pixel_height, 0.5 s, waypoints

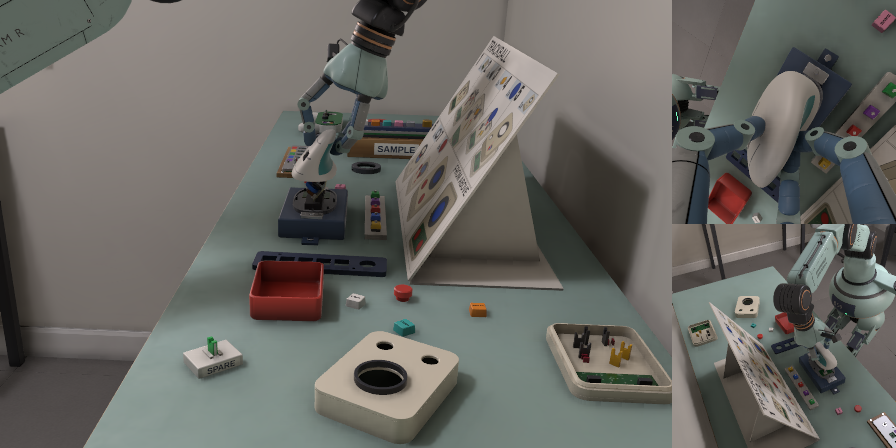R -4 254 1007, -36 93 2, 93 36 -4, 18, tips 0 -27 146, 6 10 142, -5 10 142. Base. Camera 375, 1 35 94, 100 -2 0

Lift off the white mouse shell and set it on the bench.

R296113149500500500485t500516494i493489494m506489494 B500500500
